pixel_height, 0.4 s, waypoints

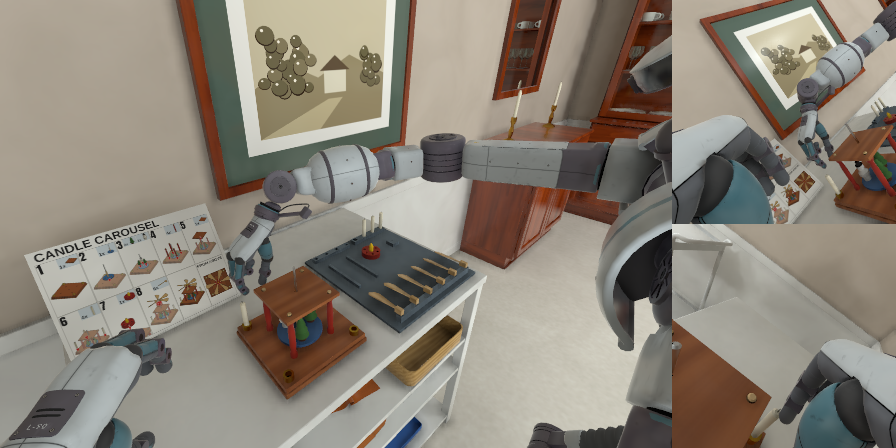R -219 513 649, -4 100 -3, -68 -4 -73, 16, tips 21 32 153, 23 83 155, 9 53 92. L -234 369 243, -6 86 51, 9 52 -85, 62, tips 22 -17 153, 30 -99 154, 6 -99 154. Camera 664, -1 47 88, 100 2 0

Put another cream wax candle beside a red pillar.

R296249161499533500499t500499500i499500500m500501501 L148400295500500500501t500500500i500500500m500500500
